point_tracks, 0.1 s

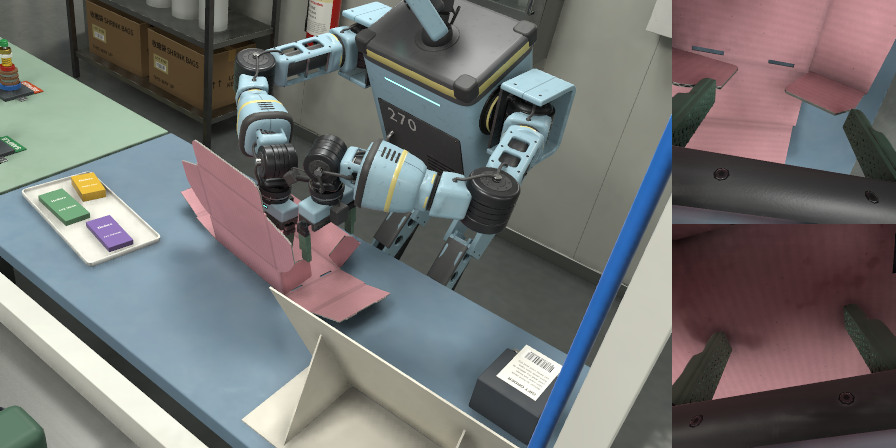R -146 41 1547, -12 82 56, -69 -48 55, 96. L -15 35 1432, 2 75 66, 73 -46 51, 109. Base. Camera 933, 12 -82 -56
0: (273.1, 196.1, 1.481)
1: (286.1, 254.7, 1.516)
2: (252.7, 229.1, 1.579)
10: (326.0, 194.7, 1.353)
11: (350.0, 225.4, 1.465)
12: (304.0, 255.2, 1.400)
base: (0.000, 0.000, 0.000)

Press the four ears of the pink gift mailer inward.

0: (271.7, 203.0, 1.491)
1: (285.2, 260.8, 1.526)
2: (251.8, 235.5, 1.589)
10: (328.3, 199.2, 1.363)
11: (350.5, 230.9, 1.475)
12: (304.4, 259.4, 1.406)
